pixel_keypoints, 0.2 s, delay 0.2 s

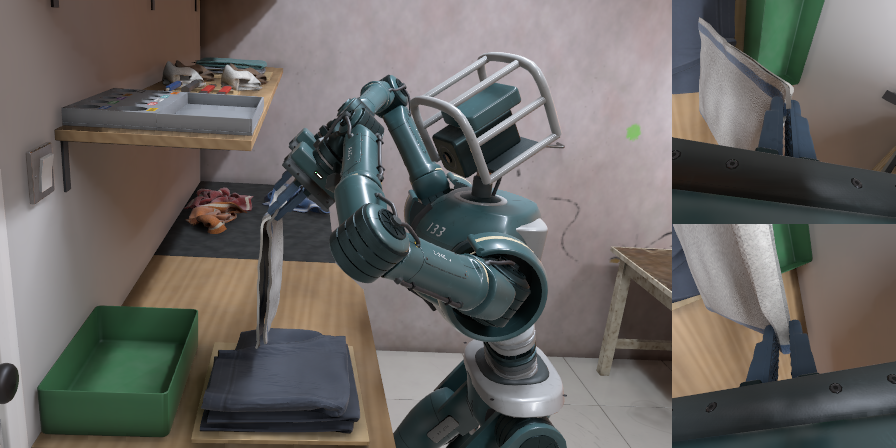R -109 -73 1314, -71 68 19, -70 -67 -25, 12. L -105 -24 1139, -71 64 28, -70 -67 -24, 5. Base. Camera 1516, 6 -95 -31

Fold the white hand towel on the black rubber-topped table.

R488385500451451500442439501 L488412500437473501445484499 B503537500
